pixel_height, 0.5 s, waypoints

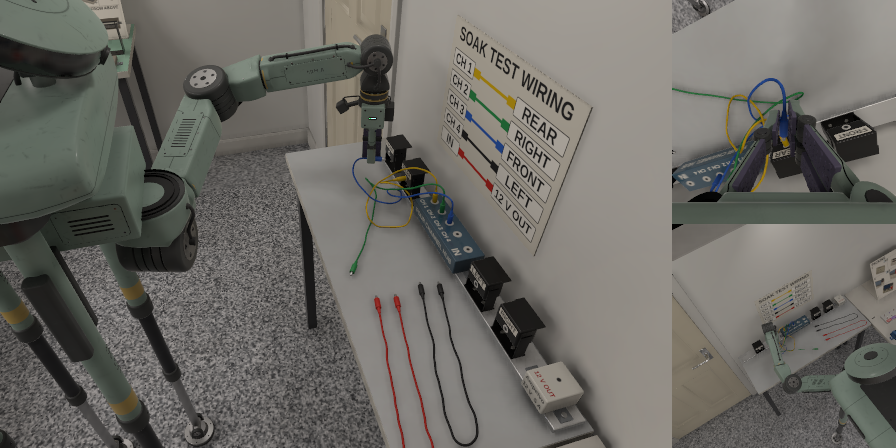R 83 631 973, 0 100 -1, 10 1 99, 10. Base. Camera 756, 0 66 75, 100 1 0

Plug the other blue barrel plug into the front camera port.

R370145090501459500490 B500500500
